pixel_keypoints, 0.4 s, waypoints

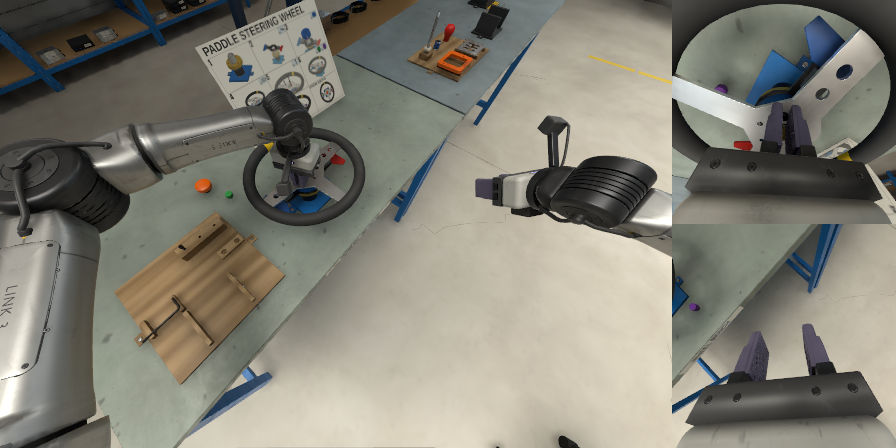R 329 -80 468, -13 -22 97, 98 -18 9, 44. L -88 -115 562, 0 45 89, -95 -27 14, 9. Base. Head 0 63. Camera 564, 0 -45 -89

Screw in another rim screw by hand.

R717448500 L456374499459424505469437491 B500500500
